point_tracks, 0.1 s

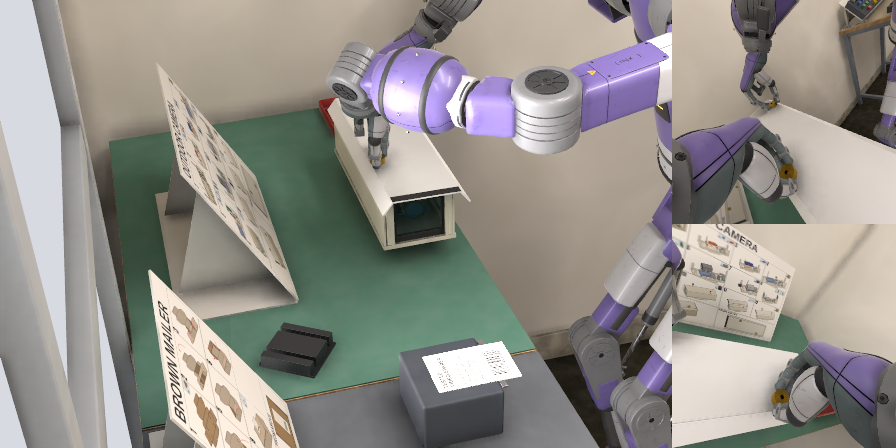R 112 -225 1917, 6 85 52, -94 -12 31, 18, tips 13 30 124, 24 61 126, 6 63 126, -10 43 56. L 67 -113 1746, 6 84 53, -11 54 -84, 18, tips 16 -29 124, 24 -62 125, 6 -61 125, -10 -42 56. Base. Camera 959, -6 -85 -53
0: (394.7, 35.0, 1.854)
1: (407.0, 98.7, 1.911)
2: (387.0, 96.9, 1.923)
3: (0.013, 0.030, 0.124)
4: (0.024, 0.061, 0.126)
5: (0.006, 0.063, 0.126)
6: (-0.010, 0.043, 0.056)
10: (372.9, 87.3, 1.682)
11: (374.8, 159.6, 1.730)
12: (376.6, 148.5, 1.762)
13: (0.016, -0.029, 0.124)
14: (0.024, -0.062, 0.125)
15: (0.006, -0.061, 0.125)
16: (-0.010, -0.042, 0.056)
base: (0.000, 0.000, 0.000)

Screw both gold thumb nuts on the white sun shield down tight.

0: (395.4, 35.3, 1.853)
1: (407.8, 98.9, 1.910)
2: (387.3, 96.8, 1.923)
3: (0.014, 0.029, 0.124)
4: (0.024, 0.063, 0.126)
5: (0.006, 0.064, 0.126)
6: (-0.010, 0.042, 0.056)
10: (372.9, 86.8, 1.681)
11: (374.9, 159.4, 1.728)
12: (377.3, 148.0, 1.761)
13: (0.016, -0.028, 0.124)
14: (0.024, -0.064, 0.125)
15: (0.006, -0.062, 0.126)
16: (-0.010, -0.041, 0.057)
